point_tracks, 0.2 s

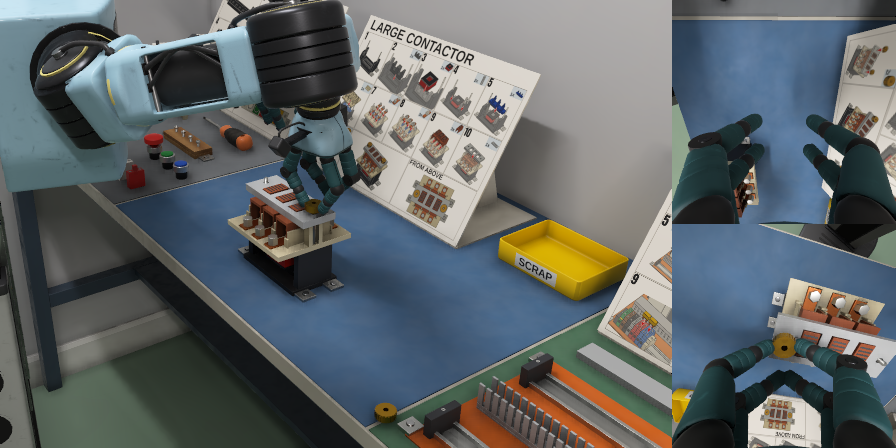R -19 -38 1229, 3 84 54, -78 -32 54, 17, tips 18 -16 130, 19 17 130, -19 5 126, -19 -5 126. L -77 -181 1453, -3 88 47, 81 -26 53, 45, tips 19 31 131, 19 -30 131, -19 -30 131, -19 30 131. Base. Camera 681, 3 -88 -47
0: (318.0, 118.8, 1.164)
1: (331.5, 200.0, 1.218)
2: (311.2, 192.0, 1.239)
3: (0.018, -0.016, 0.130)
4: (0.019, 0.017, 0.130)
5: (-0.019, 0.005, 0.126)
6: (-0.019, -0.005, 0.126)
10: (289.0, 44.3, 1.397)
11: (304.9, 111.0, 1.471)
12: (272.5, 118.4, 1.436)
13: (0.019, 0.031, 0.131)
14: (0.019, -0.030, 0.131)
15: (-0.019, -0.030, 0.131)
16: (-0.019, 0.030, 0.131)
base: (0.000, 0.000, 0.000)

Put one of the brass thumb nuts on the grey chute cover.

0: (318.4, 120.6, 1.163)
1: (328.1, 202.5, 1.214)
2: (322.4, 195.6, 1.233)
3: (0.018, 0.007, 0.119)
4: (0.020, -0.020, 0.107)
5: (-0.019, -0.016, 0.111)
6: (-0.019, 0.016, 0.111)
10: (289.2, 44.2, 1.397)
11: (305.0, 110.9, 1.470)
12: (272.9, 118.3, 1.436)
13: (0.019, 0.030, 0.131)
